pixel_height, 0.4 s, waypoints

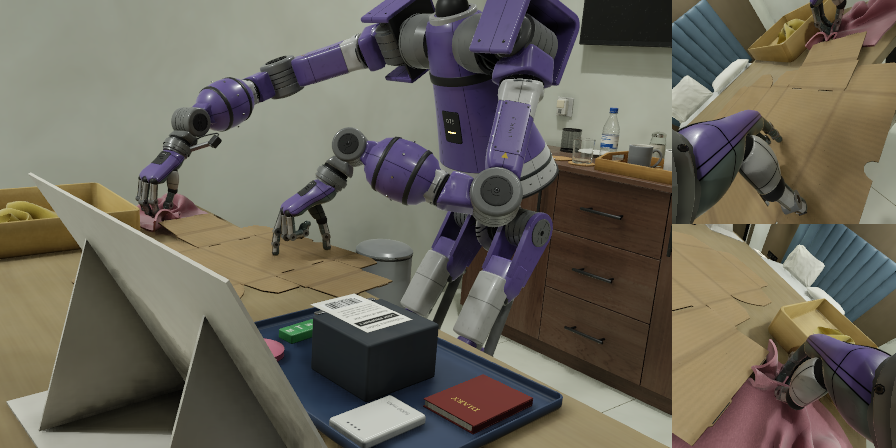R -375 387 1544, 0 100 0, -58 0 -81, 5, tips 16 40 123, 21 59 124, 4 59 125, -12 57 122. L -53 398 1353, 6 100 1, 96 -6 28, 61, tips 15 5 124, 15 -99 125, 6 -43 75, -10 -40 66. Base. Camera 417, 1 25 97, 100 -4 0

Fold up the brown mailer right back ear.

R157216020500500500495t500509497i500493498m500497499r500498500 L300247017500500499501t500500500i499498499m500500500r500501500 B500500500
